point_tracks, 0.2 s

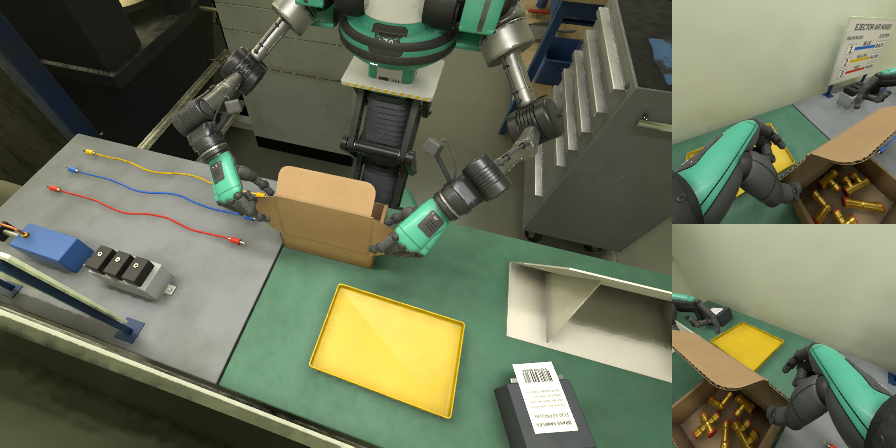R -149 -42 727, 63 43 64, -2 84 -54, 36, tips 15 12 124, 15 82 126, 6 44 74, -10 40 66, -22 39 59. L 92 22 682, -49 17 86, 53 -72 45, 36, tips 15 -11 124, 15 -82 126, 6 -44 74, -10 -40 66, -21 -39 59. Base. Camera 783, -3 -55 -84
0: (218.1, 174.0, 0.650)
1: (267.5, 193.1, 0.743)
2: (264.0, 214.1, 0.712)
3: (0.015, 0.012, 0.124)
4: (0.015, 0.082, 0.126)
5: (0.006, 0.044, 0.074)
6: (-0.010, 0.040, 0.066)
7: (-0.022, 0.039, 0.059)
10: (422.5, 223.8, 0.580)
11: (386.8, 224.0, 0.695)
12: (373.8, 244.6, 0.670)
13: (0.015, -0.011, 0.124)
14: (0.015, -0.082, 0.126)
15: (0.006, -0.044, 0.074)
16: (-0.010, -0.040, 0.066)
17: (-0.021, -0.039, 0.059)
base: (0.000, 0.000, 0.000)

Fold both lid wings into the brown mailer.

0: (218.5, 173.1, 0.650)
1: (267.6, 192.6, 0.743)
2: (264.1, 213.5, 0.713)
3: (0.015, 0.012, 0.125)
4: (0.015, 0.081, 0.125)
7: (-0.021, 0.039, 0.059)
10: (422.5, 222.8, 0.580)
11: (386.8, 223.4, 0.695)
12: (373.8, 244.0, 0.670)
16: (-0.010, -0.040, 0.065)
